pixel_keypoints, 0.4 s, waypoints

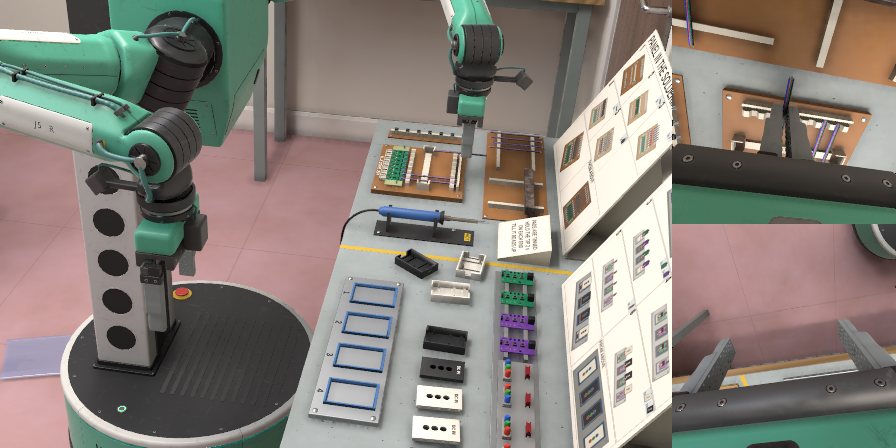R -206 87 1178, -4 85 52, 16 -51 85, 110. L 248 -141 1765, -3 85 52, -16 51 -85, 5. Base. Camera 1621, 3 -85 -52

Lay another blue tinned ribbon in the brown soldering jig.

R332479500321647500352559500 L605316489599409487600398490 B500500500
